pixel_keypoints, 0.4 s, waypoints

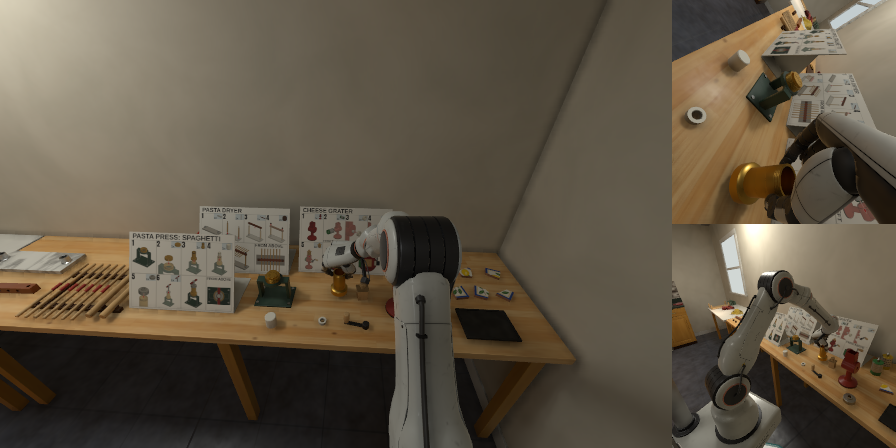R 13 200 1009, 9 57 81, -97 -13 20, 25, tips 22 34 176, 22 98 178, 9 62 91, -14 59 81, -31 58 73. Base. Camera 813, 0 -85 -53

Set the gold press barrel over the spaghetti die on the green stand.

R485530450492554459484553454t500525494i502477493m500502498r500502499l500501499 B500500500
